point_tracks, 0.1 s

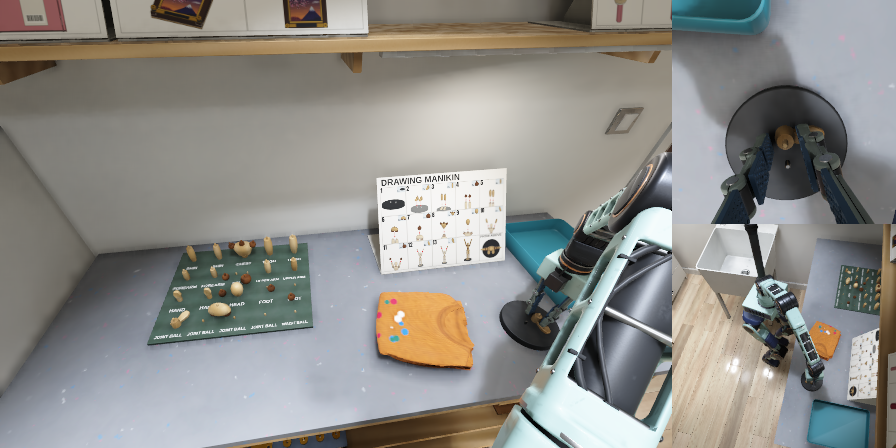R 530 232 768, 1 78 63, 45 56 -70, 30. Base. Head 3 39. Camera 1492, 0 -78 -63
0: (560.4, 281.9, 0.692)
1: (529.8, 304.9, 0.785)
2: (547.7, 319.5, 0.751)
base: (0.000, 0.000, 0.000)
head: (0.050, 0.680)

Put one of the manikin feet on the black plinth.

0: (562.1, 277.8, 0.683)
1: (530.8, 301.6, 0.776)
2: (549.3, 316.1, 0.742)
head: (0.052, 0.680)
